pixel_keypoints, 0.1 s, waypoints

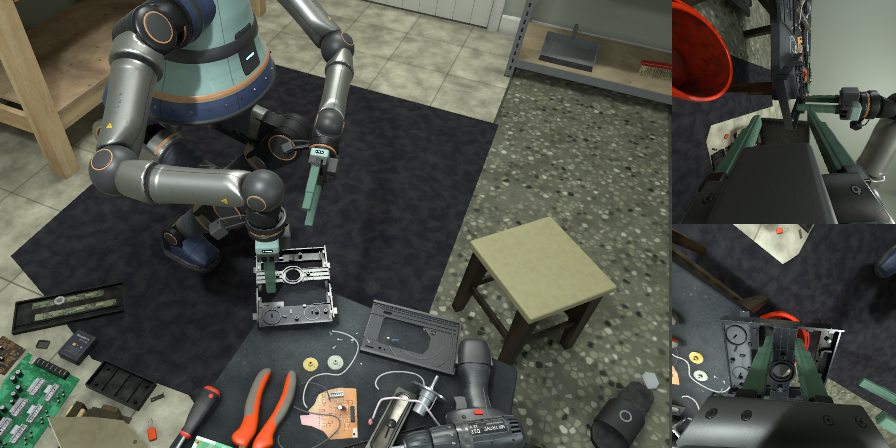R -124 104 1026, -3 69 73, -10 -72 68, 30. L -58 -23 1138, -19 89 -41, -2 -42 -91, 68. Camera 865, 4 -69 -73

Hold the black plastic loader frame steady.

R438503517440572525441559506 L483417505470469500472501497
